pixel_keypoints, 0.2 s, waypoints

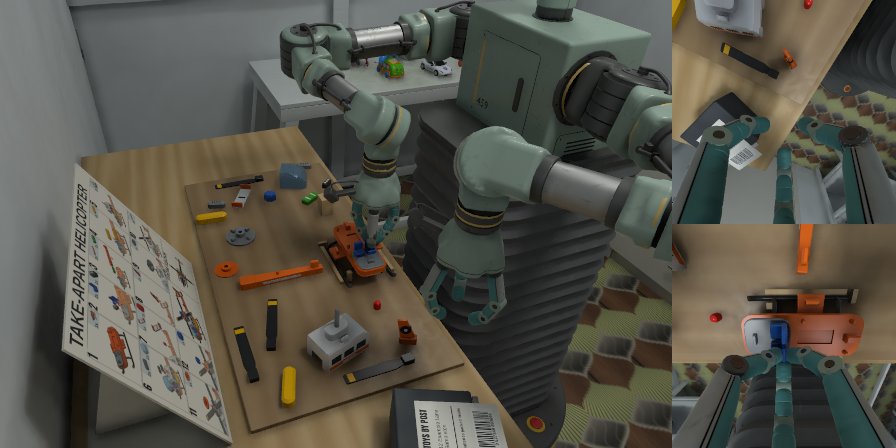R 70 27 995, -3 82 58, 16 -56 81, 4, tips 0 -10 147, 9 5 147, -8 4 146. L 177 119 745, -2 81 58, 21 -57 80, 38, tips 0 27 147, 23 -14 147, -23 -13 147. Base. Camera 686, 2 -81 -58

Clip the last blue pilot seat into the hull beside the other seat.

R540441501534524503536516499t500507497i493493495m505497498 L635523500621599502620644498t500500500i500500500m500500500 B500500500
